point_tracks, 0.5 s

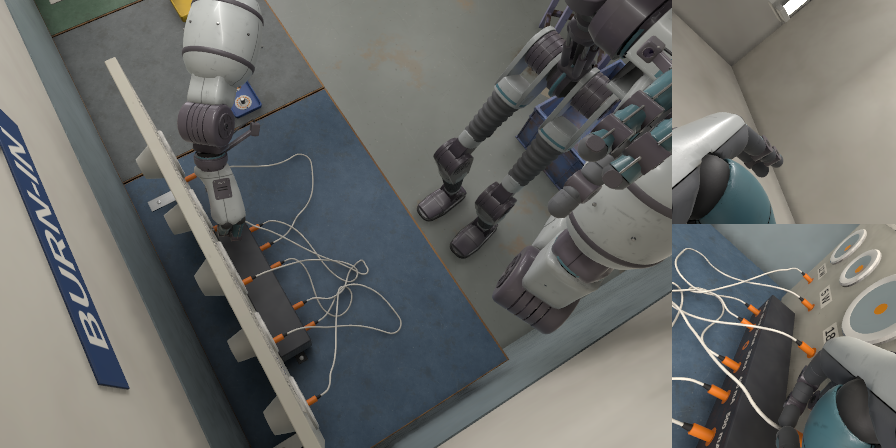R -243 0 1160, -23 41 88, 31 89 -34, 0, tips 24 50 134, 28 68 137, 9 56 79. L 199 -35 417, -80 60 4, 20 21 96, 119, tips 21 14 152, 30 -130 154, 6 -130 154. Base. Camera 2021, 2 -35 -94
0: (228.3, 198.2, 1.055)
1: (224.2, 218.8, 1.164)
2: (226.4, 226.8, 1.157)
3: (0.024, 0.050, 0.134)
4: (0.028, 0.068, 0.137)
5: (0.009, 0.056, 0.079)
10: (708.8, 87.4, 0.412)
11: (565.3, 200.8, 0.484)
12: (610.2, 149.9, 0.351)
13: (0.021, 0.014, 0.152)
14: (0.030, -0.130, 0.154)
15: (0.006, -0.130, 0.154)
base: (0.000, 0.000, 0.000)

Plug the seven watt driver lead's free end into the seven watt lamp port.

0: (222.1, 200.2, 1.051)
1: (218.4, 220.9, 1.160)
2: (220.5, 228.9, 1.153)
3: (0.029, 0.077, 0.115)
4: (0.034, 0.043, 0.117)
5: (0.009, 0.056, 0.080)
10: (706.5, 88.8, 0.413)
11: (563.6, 201.9, 0.485)
12: (607.5, 151.5, 0.352)
13: (0.021, 0.013, 0.152)
